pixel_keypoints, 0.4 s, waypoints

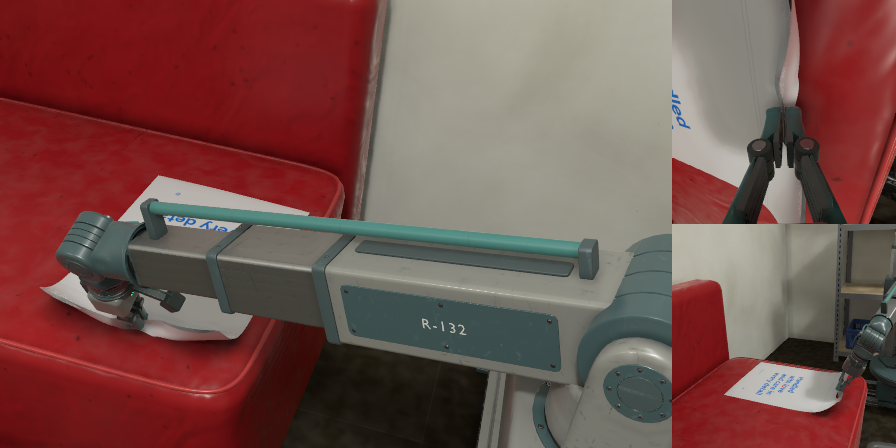R -308 144 1245, 4 50 86, -29 83 -47, 2. Camera 1302, 9 -81 -58

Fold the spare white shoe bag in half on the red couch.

R279589500302635498297650500
